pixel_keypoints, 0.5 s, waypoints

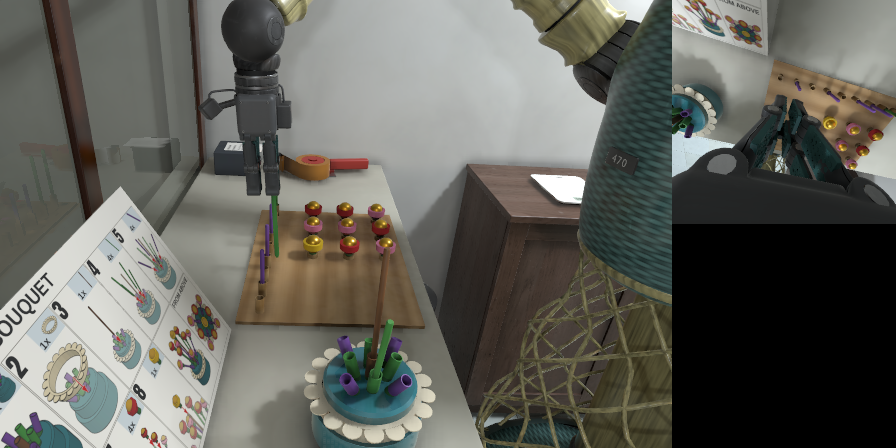R -117 -66 760, -1 89 46, -3 -46 89, 7. Base. Camera 1324, 6 -89 -45

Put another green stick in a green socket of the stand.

R424343206448489229449479229 B500500500
